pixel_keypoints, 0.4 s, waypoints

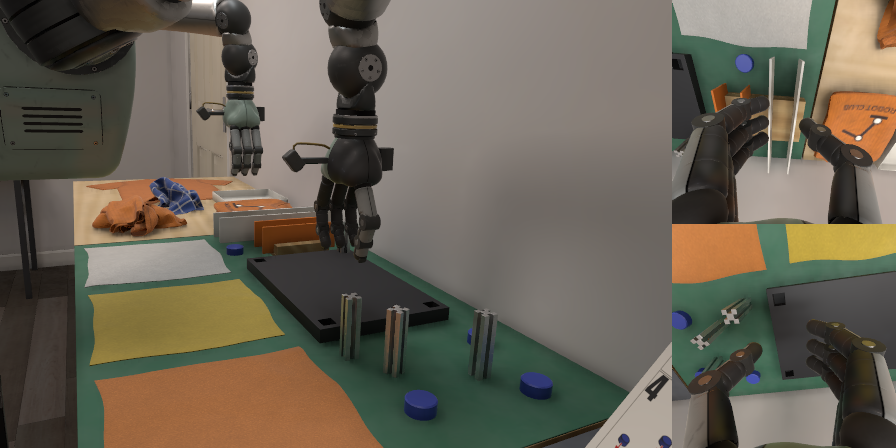R 20 26 733, -3 97 25, -40 -24 89, 49, tips 0 -34 145, 23 33 146, 0 33 147, -23 33 146. L -212 -129 1178, -3 97 23, -44 -21 87, 33, tips 0 26 145, 23 -24 147, 0 -24 147, -23 -24 147. Base. Camera 330, 4 -97 -23

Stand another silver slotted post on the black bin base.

R519427409527579406503553420t500499500i500501500m500500500r500501500 L404331500402411497409415502t500500500i500500500m500500500r500500500 B500500500
